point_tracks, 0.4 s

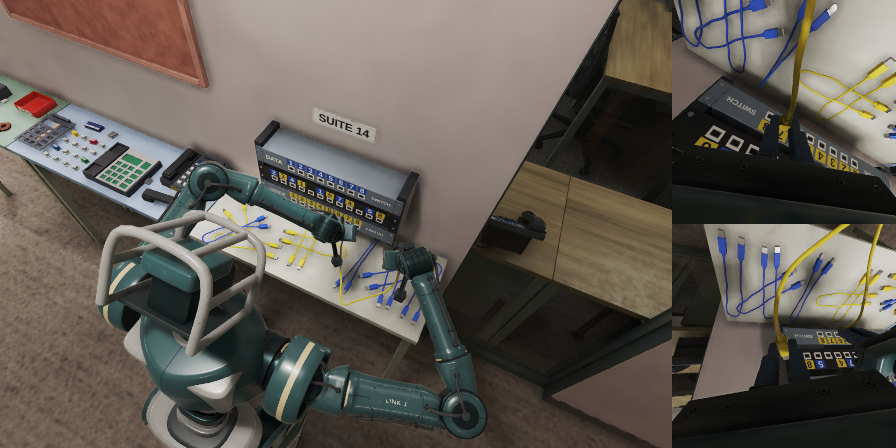R 170 95 1051, -2 5 100, -100 -5 -2, 14. L 24 33 1188, 24 11 96, -97 -6 25, 14. Base. Camera 1929, 4 -59 -81
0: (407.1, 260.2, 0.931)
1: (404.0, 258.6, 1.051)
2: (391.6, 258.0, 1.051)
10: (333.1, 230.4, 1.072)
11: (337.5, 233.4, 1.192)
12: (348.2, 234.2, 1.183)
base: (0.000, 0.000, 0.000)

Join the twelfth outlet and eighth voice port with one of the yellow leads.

0: (408.5, 265.0, 0.943)
1: (403.5, 263.6, 1.063)
2: (396.2, 263.1, 1.063)
10: (335.0, 240.8, 1.098)
11: (342.6, 235.8, 1.216)
12: (348.6, 237.8, 1.211)
